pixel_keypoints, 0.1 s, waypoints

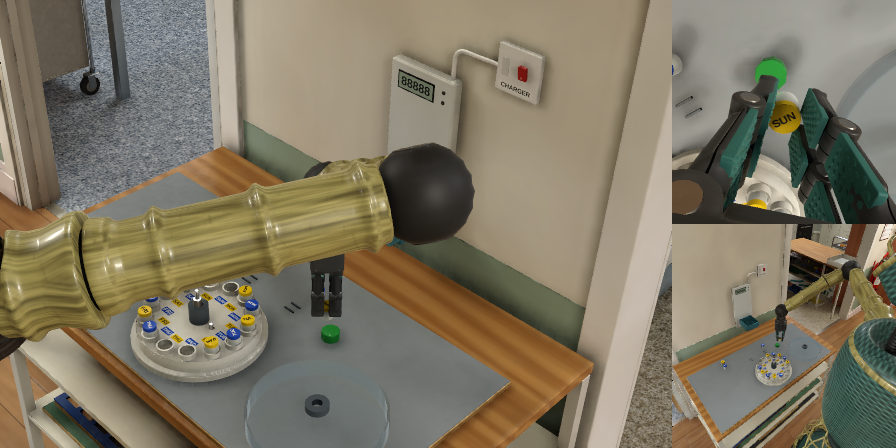R -16 132 1759, -2 82 58, 0 58 -82, 21. Base. Camera 1243, 2 -81 -58

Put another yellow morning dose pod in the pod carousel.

R446498516446573514445592516 B500500499
